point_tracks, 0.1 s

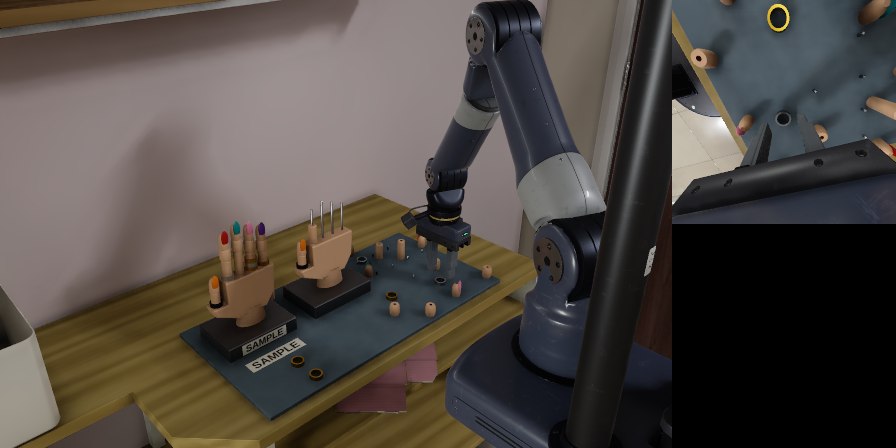R 227 97 1350, 3 89 46, -65 -33 69, 39. Base. Camera 745, -3 -89 -45
0: (442.8, 218.3, 1.295)
1: (450.7, 273.1, 1.330)
2: (429.7, 262.7, 1.370)
base: (0.000, 0.000, 0.000)

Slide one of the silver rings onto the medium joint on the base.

0: (442.6, 221.2, 1.298)
1: (450.5, 275.8, 1.332)
2: (429.6, 265.4, 1.373)
